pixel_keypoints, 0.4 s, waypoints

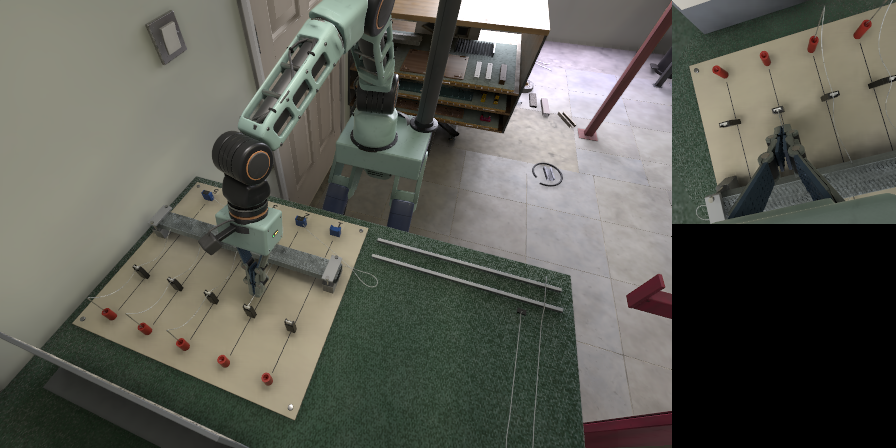R -158 124 657, -7 79 61, -94 -26 23, 0. Base. Camera 644, -2 -62 -78

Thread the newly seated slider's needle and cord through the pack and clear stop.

R411535482420604485413600483 B500500500
